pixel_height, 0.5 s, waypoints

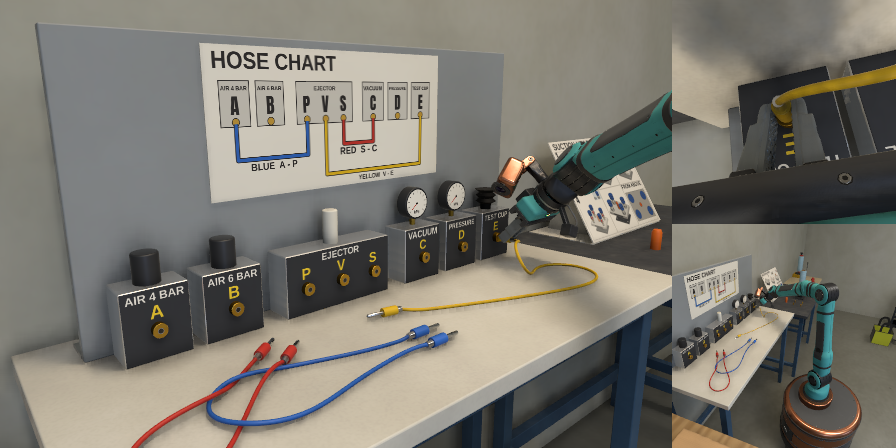R 379 293 1144, -43 72 54, -79 0 -62, 15. Camera 350, -1 22 98, 100 2 0

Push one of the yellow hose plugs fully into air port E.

R502233057501501500485
